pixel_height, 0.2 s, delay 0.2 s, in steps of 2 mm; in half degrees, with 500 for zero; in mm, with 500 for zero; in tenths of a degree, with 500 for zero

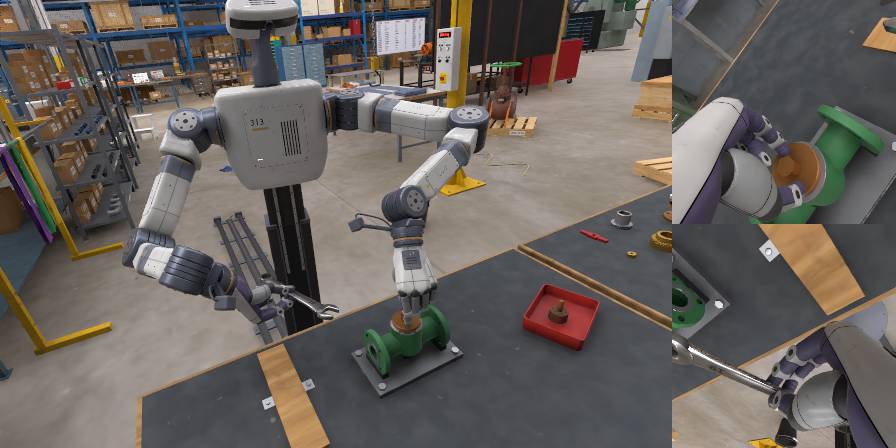R -140 464 604, 78 18 61, -15 98 -10, 0, tips 14 39 124, 24 52 125, 6 54 124, -10 43 56, -22 42 51. L 98 508 569, 0 100 1, -2 -1 100, 16, tips 15 -25 124, 15 -68 125, 6 -44 74, -10 -41 66, -21 -39 60. Base. Camera 1492, -4 45 89, 100 9 0

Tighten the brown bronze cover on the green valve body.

R288293514500500500500t509544472i492476486m499480487r500500500l501500501 L405312492499405499501t500500500i500500500m500500500r500500500l500500500 B500500500
